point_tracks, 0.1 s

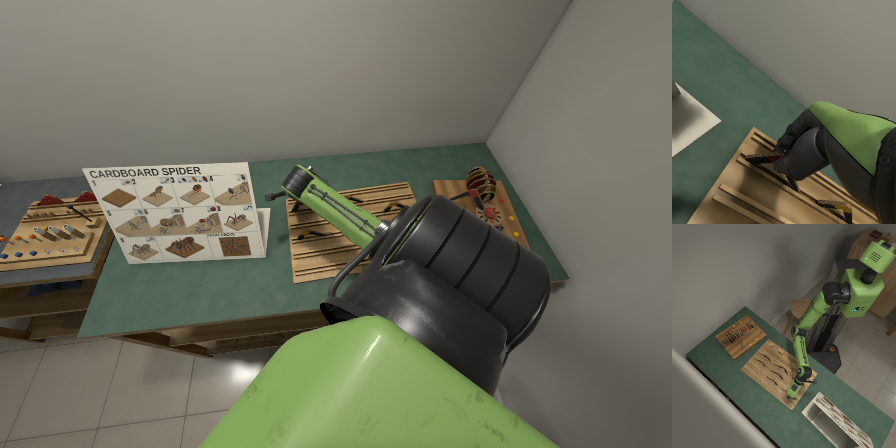R -115 -80 844, 3 53 85, -18 -83 52, 2, tips 15 37 124, 24 54 126, 6 54 125, -10 41 59. Base. Head -52 58. Camera 754, 0 -53 -85
0: (293.4, 172.9, 0.742)
1: (300.0, 201.0, 0.838)
2: (299.3, 195.8, 0.850)
3: (0.015, 0.037, 0.124)
4: (0.024, 0.054, 0.126)
5: (0.006, 0.054, 0.125)
6: (-0.010, 0.041, 0.059)
base: (0.000, 0.000, 0.000)
head: (-0.908, 1.011)

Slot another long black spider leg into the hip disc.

0: (293.2, 172.2, 0.738)
1: (299.9, 200.3, 0.835)
2: (299.2, 195.4, 0.845)
3: (0.016, 0.049, 0.121)
4: (0.023, 0.048, 0.124)
5: (0.005, 0.050, 0.123)
6: (-0.010, 0.042, 0.058)
head: (-0.906, 1.012)
